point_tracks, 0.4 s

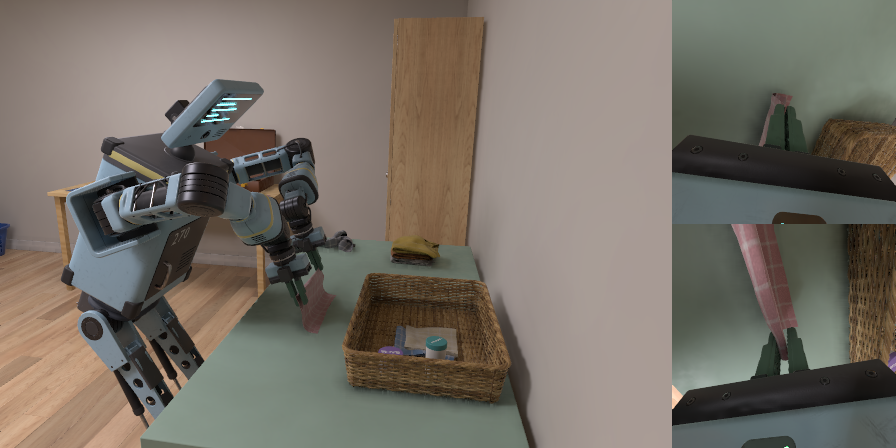R -96 210 1329, 33 92 22, 92 -27 -27, 10. L -56 137 1555, 35 88 31, 93 -30 -21, 2. Base. Camera 622, 1 -97 -25
0: (284.5, 260.0, 1.303)
1: (295.1, 300.6, 1.333)
2: (305.1, 298.0, 1.325)
10: (303.7, 232.9, 1.518)
11: (320.8, 264.6, 1.553)
12: (314.5, 266.6, 1.558)
base: (0.000, 0.000, 0.000)

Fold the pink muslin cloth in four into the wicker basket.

0: (272.9, 267.8, 1.315)
1: (286.3, 307.3, 1.344)
2: (294.4, 304.9, 1.336)
10: (292.8, 240.3, 1.539)
11: (310.9, 271.7, 1.567)
12: (304.8, 274.0, 1.571)
